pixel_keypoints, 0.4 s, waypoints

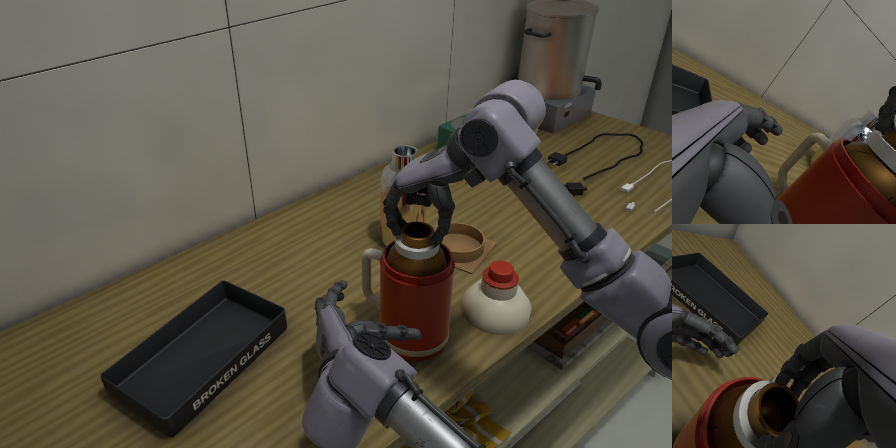R 123 9 854, 4 83 56, -88 -24 42, 44, tips 15 18 125, 23 79 125, 5 76 126, -11 40 66, -27 37 60. L 59 129 854, 66 -17 73, 73 35 -58, 96, tips 15 25 117, 27 -115 119, 5 -118 119, -17 -118 115, -42 -111 97. Base. Camera 1484, -4 -83 -56

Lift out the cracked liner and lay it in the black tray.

R585400500596513504567502496t502524494i500491499m500488496r500500497l500500497 L484665500t500496501i500504502m500504503r500503502l501502502 B500500500
